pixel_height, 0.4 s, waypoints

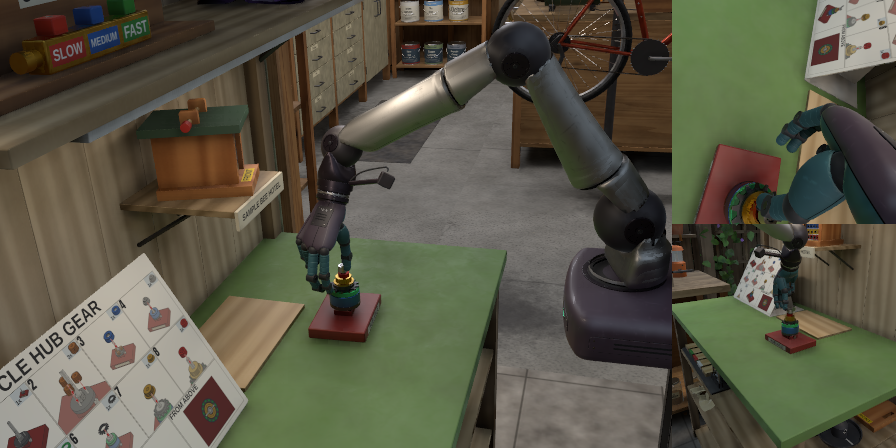R -44 646 1227, 10 98 15, -53 17 -83, 56, tips 18 9 124, 23 80 125, 6 80 125, -10 40 66, -21 39 60. Base. Camera 770, -3 40 91, 100 7 0

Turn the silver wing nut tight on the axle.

R322272124500500500492t498509500m500500500r500500500l500500500 B500500500
